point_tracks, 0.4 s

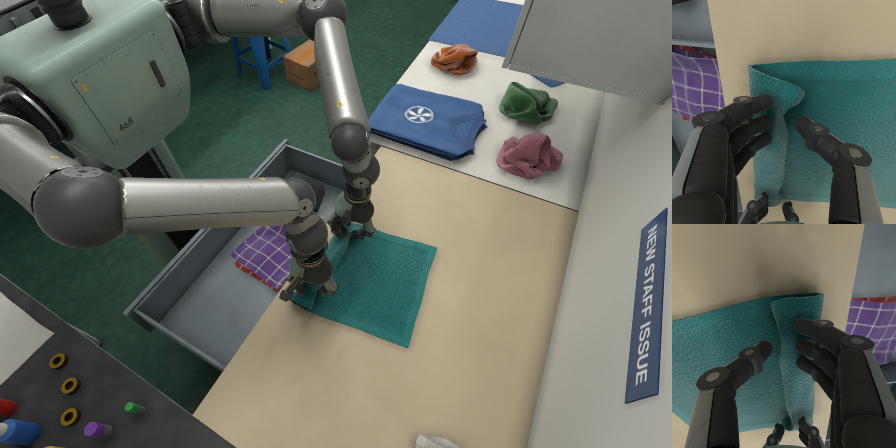R -49 146 839, 1 55 84, -87 -41 28, 24, tips 0 -22 145, 23 20 147, 0 20 147, -23 20 147. L 39 19 926, -5 56 83, 87 43 -23, 24, tips 0 22 145, 23 -20 146, 0 -20 147, -23 -20 147. Base. Camera 1592, -4 -59 -81
0: (310.3, 261.7, 0.739)
1: (322.0, 289.4, 0.833)
2: (306.1, 281.0, 0.845)
3: (0.000, -0.022, 0.145)
4: (0.023, 0.020, 0.147)
5: (0.000, 0.020, 0.147)
6: (-0.023, 0.020, 0.147)
10: (354.8, 202.2, 0.826)
11: (357.7, 234.0, 0.921)
12: (342.7, 226.6, 0.931)
13: (0.000, 0.022, 0.145)
14: (0.023, -0.020, 0.146)
15: (0.000, -0.020, 0.147)
16: (-0.023, -0.020, 0.147)
base: (0.000, 0.000, 0.000)

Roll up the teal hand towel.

0: (298.7, 254.6, 0.742)
1: (317.4, 285.5, 0.829)
2: (299.5, 276.9, 0.848)
3: (0.000, -0.024, 0.145)
4: (0.023, 0.022, 0.147)
5: (0.000, 0.022, 0.147)
6: (-0.023, 0.022, 0.147)
10: (344.4, 196.2, 0.829)
11: (353.7, 230.3, 0.918)
12: (336.4, 223.0, 0.934)
13: (0.000, 0.025, 0.145)
14: (0.023, -0.023, 0.146)
15: (0.000, -0.023, 0.147)
16: (-0.023, -0.023, 0.147)
